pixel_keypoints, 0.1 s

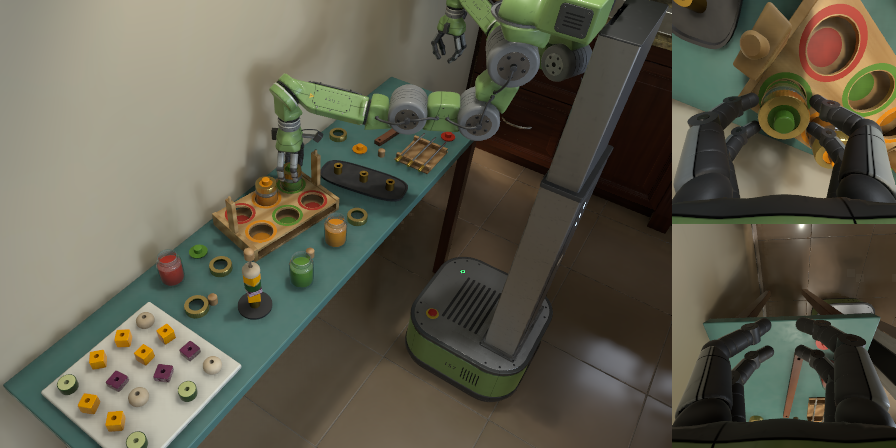R 394 -599 2032, -3 71 71, 81 43 -40, 26, tips 18 -21 147, 18 21 146, -18 21 146, -18 -21 146. L -127 -155 1629, -2 71 70, -14 69 -71, 56, tips 19 36 146, 18 -36 147, -18 -36 147, -18 36 146. Base. Camera 1131, 3 -71 -70

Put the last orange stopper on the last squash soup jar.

R615200500602244501616252499t500501500i500500500m500500500r500501500 L453359493451425492457397496t500499500i500500500m500500500r500501500 B500500500
